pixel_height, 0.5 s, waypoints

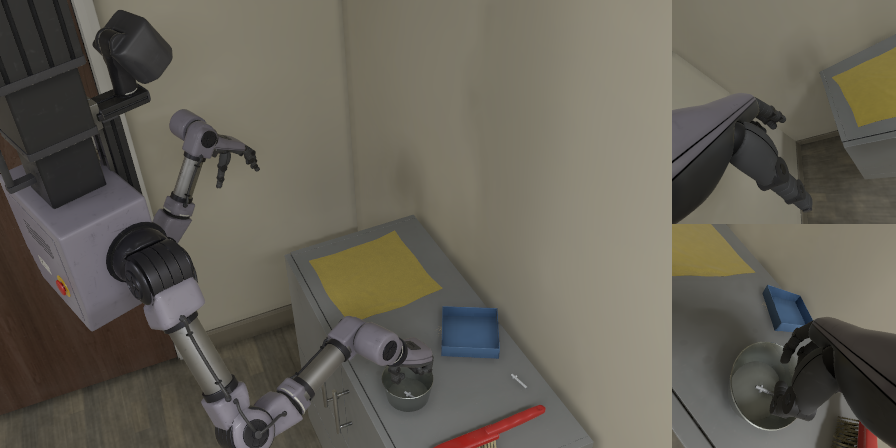R 69 1376 1155, 0 100 0, 75 0 66, 14, tips 15 25 109, 23 65 110, 5 43 71, -11 40 63, -27 38 57. L -353 1170 1701, 0 100 0, -75 0 -66, 96, tips 15 12 123, 26 -105 124, 5 -106 125, -16 -106 122, -40 -102 103. Base. Camera 1453, -4 62 78, 100 7 0

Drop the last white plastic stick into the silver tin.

R407358127500500500501t500500500i500502500m500500503r500500502l500500502 L236174282 B500500500
